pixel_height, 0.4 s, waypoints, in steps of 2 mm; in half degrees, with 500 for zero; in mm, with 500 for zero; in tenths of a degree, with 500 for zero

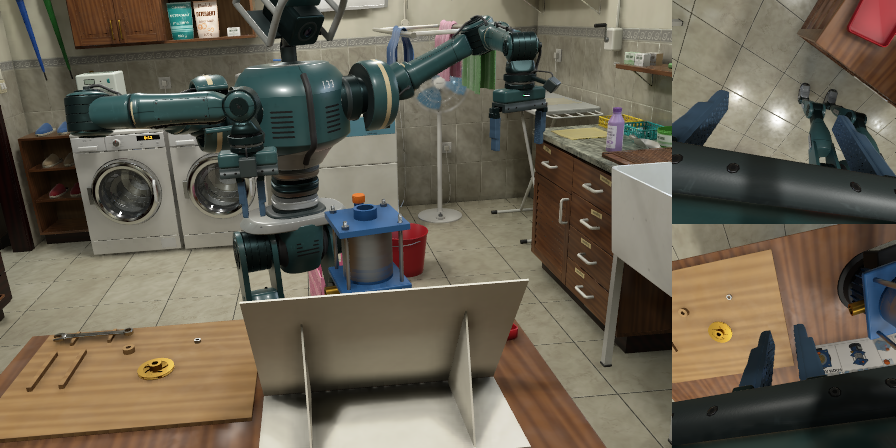R -185 353 1135, 0 100 -1, 100 0 10, 22. L 395 295 1353, 0 100 0, -92 0 -39, 110. Base. Camera 1463, -2 33 95, 100 6 0

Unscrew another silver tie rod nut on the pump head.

R292183579500556500500 L516141584 B500500500
